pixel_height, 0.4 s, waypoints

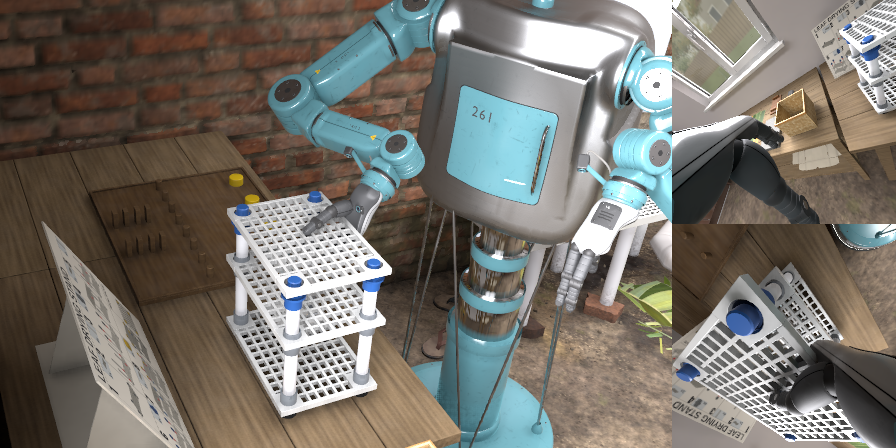R 11 771 1193, -81 0 -59, 11 98 -15, 2, tips 16 37 125, 21 52 126, 4 56 126. L 430 728 1037, 0 100 0, 58 0 81, 96, tips 15 12 123, 21 -106 124, 4 -106 125. Base. Camera 1037, 4 53 85, 100 -7 0

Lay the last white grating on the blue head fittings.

R309239258500500499498t502510497i499492497m500496498 L578282310 B500500500
